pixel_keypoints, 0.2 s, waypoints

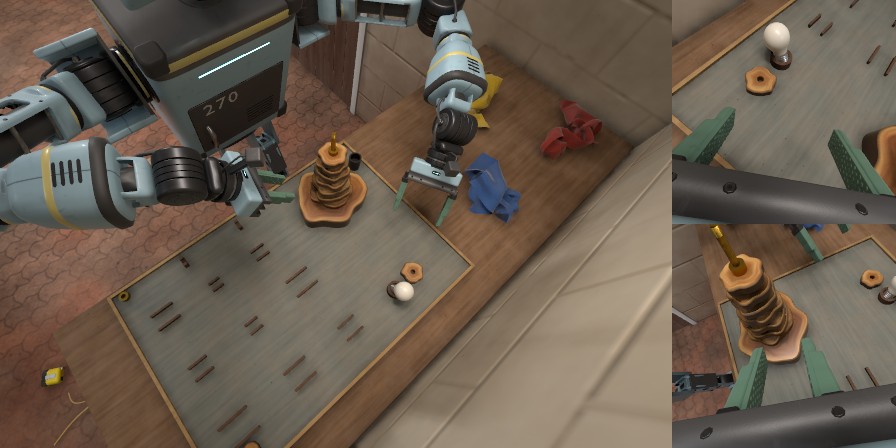R -106 -71 633, 60 -1 80, 47 81 -34, 36. L 197 -26 760, -29 88 37, -93 -35 11, 97. Base. Camera 794, 4 -41 -91

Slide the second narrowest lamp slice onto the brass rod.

R375473498425460498435494497 L600442497558501495605523498 B500500500
